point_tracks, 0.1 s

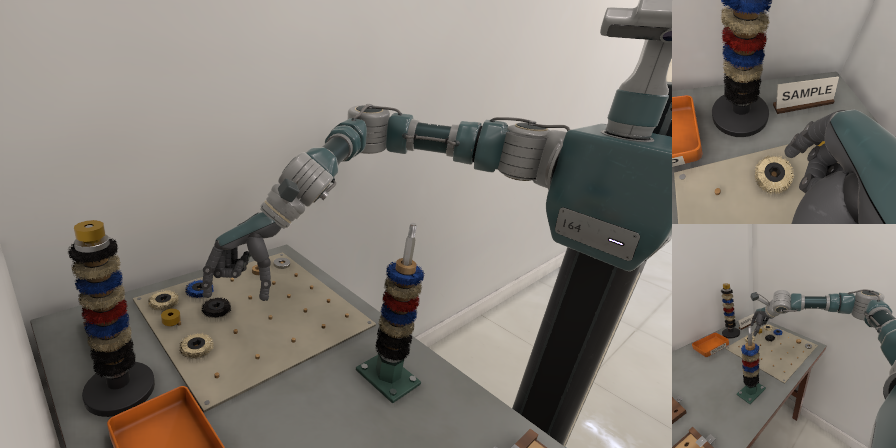R -167 112 713, -6 100 1, -100 -6 -3, 53, tips 15 0 124, 15 93 126, 7 44 74, -10 40 66, -21 39 60. Base. Camera 535, 8 -90 -43
0: (239.0, 218.6, 0.712)
1: (256.9, 291.5, 0.714)
2: (212.7, 289.1, 0.712)
3: (0.015, 0.000, 0.124)
4: (0.015, 0.093, 0.126)
5: (0.007, 0.044, 0.074)
6: (-0.010, 0.040, 0.066)
7: (-0.021, 0.039, 0.060)
base: (0.000, 0.000, 0.000)

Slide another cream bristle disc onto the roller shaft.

0: (212.9, 232.4, 0.717)
1: (230.3, 305.0, 0.718)
2: (186.5, 302.4, 0.716)
4: (0.015, 0.094, 0.125)
5: (0.007, 0.044, 0.073)
